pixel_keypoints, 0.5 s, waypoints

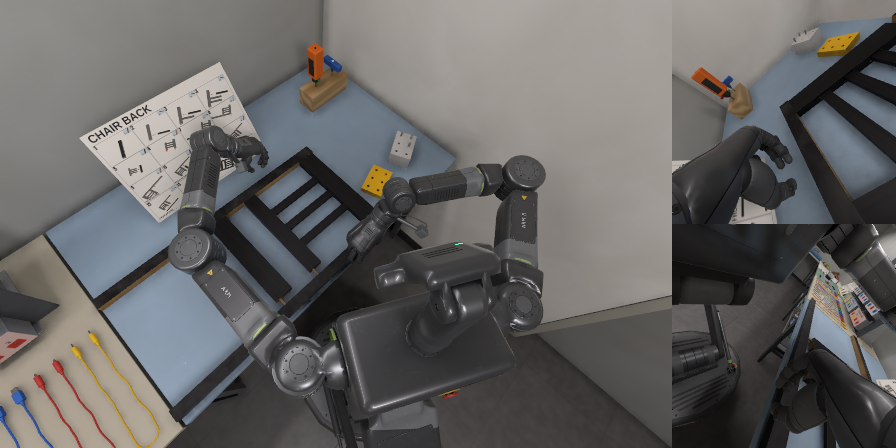R 78 86 926, -7 43 90, -71 61 -35, 20, tips 15 30 124, 23 64 125, 6 64 125, -10 40 66, -21 39 60. L -256 -186 1030, -7 42 91, -71 62 -34, 20, tips 15 -29 124, 23 -64 125, 7 -64 125, -10 -40 66, -22 -39 60. Base. Camera 930, 7 -42 -90

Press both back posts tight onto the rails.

R531523518529539516521552516t500499500i500500500m500500500r500500500l500500500 L416385521415425517427413520t500500500i500500500m500500499r500500500l500500500 B500500500
